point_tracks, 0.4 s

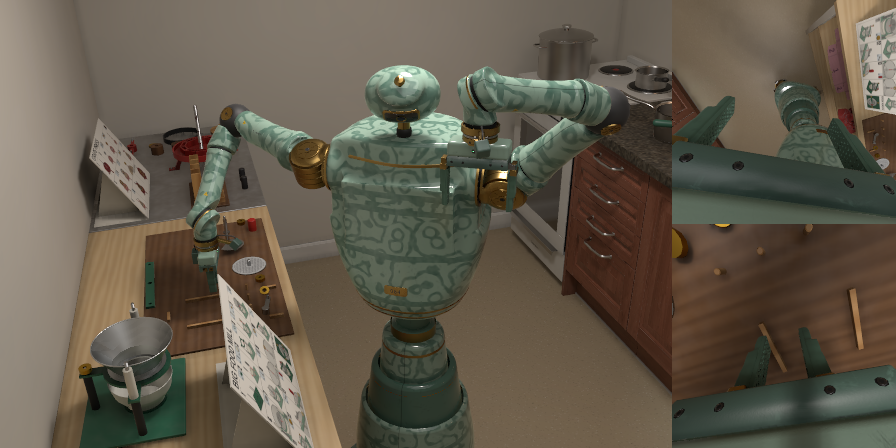R -346 169 2058, 6 88 47, 7 46 -88, 35. L 267 -43 1375, 4 91 41, -93 -12 34, 110. Base. Camera 1168, -6 -88 -47
0: (206.7, 246.0, 2.002)
1: (213.5, 277.6, 2.082)
2: (211.9, 288.0, 2.034)
10: (478.9, 139.5, 1.325)
11: (442.3, 196.6, 1.397)
12: (511.0, 203.9, 1.353)
base: (0.000, 0.000, 0.000)

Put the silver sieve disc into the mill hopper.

0: (206.7, 246.0, 2.002)
1: (213.5, 277.6, 2.083)
2: (211.9, 288.0, 2.034)
10: (478.8, 139.4, 1.325)
11: (442.2, 196.5, 1.397)
12: (510.8, 203.8, 1.353)
base: (-0.001, 0.000, -0.146)
